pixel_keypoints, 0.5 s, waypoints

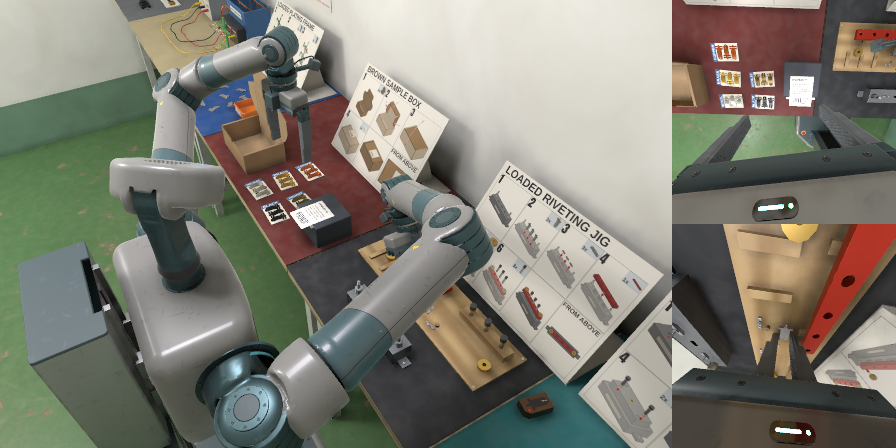R 224 166 1228, 30 94 18, 89 -34 31, 20. L -115 -199 1278, 4 74 67, 62 51 -60, 128. Base. Camera 1804, -4 -74 -68

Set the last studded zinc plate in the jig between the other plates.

R577532500584604501596596499 L449319500 B500500500
